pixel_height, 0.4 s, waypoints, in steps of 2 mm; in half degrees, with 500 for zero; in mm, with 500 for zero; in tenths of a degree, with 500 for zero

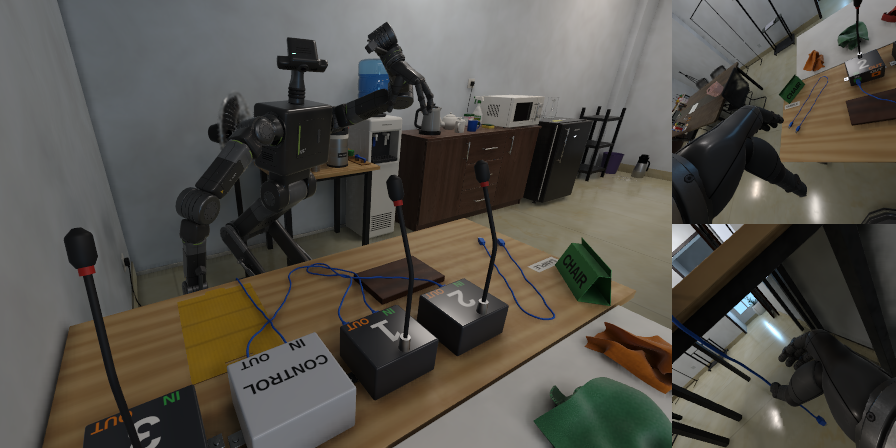R -312 688 788, 93 26 -26, -26 0 -96, 35, tips 15 22 124, 21 72 125, 4 72 125, -12 72 121, -27 75 109. L 217 95 1074, 0 100 0, -81 0 58, 96, tips 15 12 123, 21 -106 124, 4 -106 125, -13 -107 122, -28 -104 102. Base. Camera 1269, 0 40 91, 100 0 0

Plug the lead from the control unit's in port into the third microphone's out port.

R244328291500500500486t500507500i500492500m500493500r500491500l500491500 L407109587 B500500500
